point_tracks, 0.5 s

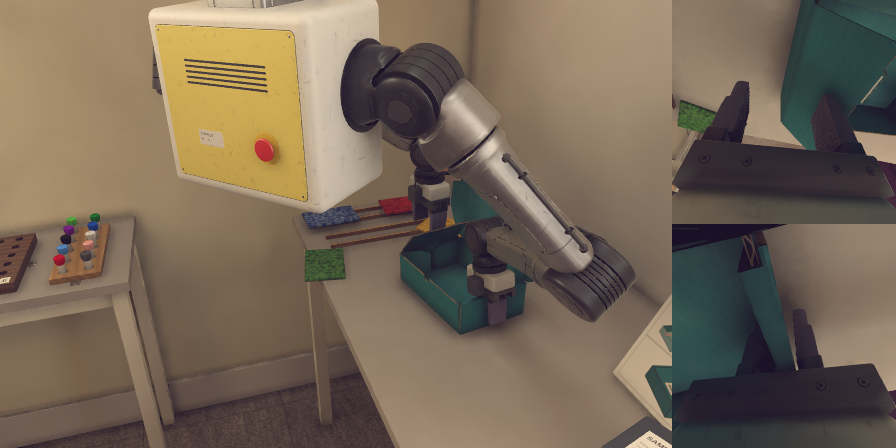R 326 188 1260, 13 95 29, 39 22 -90, 21. L 219 -9 1425, 5 90 44, 40 38 -83, 65. Base. Camera 1565, -6 -90 -44
0: (488.5, 259.4, 1.225)
1: (485.4, 309.5, 1.278)
2: (497.7, 316.5, 1.241)
10: (428.5, 171.6, 1.373)
11: (437.7, 226.1, 1.390)
12: (418.4, 212.5, 1.461)
base: (0.000, 0.000, 0.000)

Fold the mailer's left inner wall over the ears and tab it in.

0: (488.4, 260.3, 1.226)
1: (485.4, 310.4, 1.279)
2: (497.7, 317.4, 1.242)
10: (434.7, 200.0, 1.374)
11: (443.6, 253.8, 1.392)
12: (424.8, 239.3, 1.461)
